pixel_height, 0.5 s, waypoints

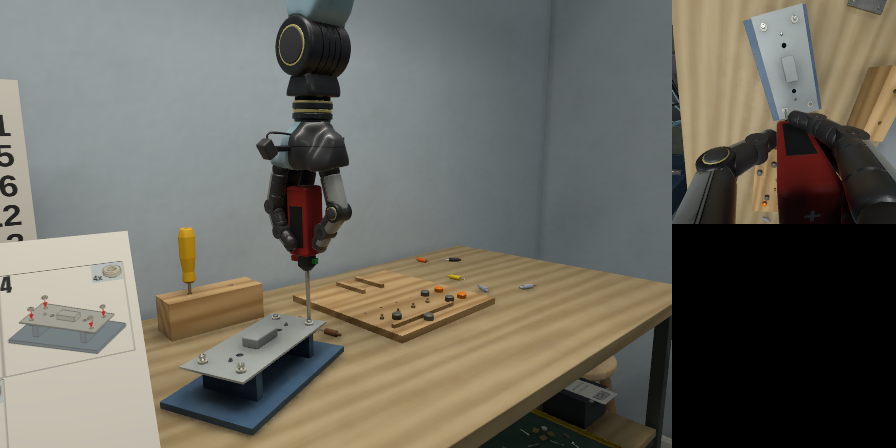R -41 144 740, -4 100 4, -73 -6 68, 36, tips 0 -19 174, 30 13 176, 0 40 179, -30 13 176. Camera 349, 0 17 99, 100 2 0

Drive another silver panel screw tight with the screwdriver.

R310229215500491501484t500515494i500497499m500479497r500497499
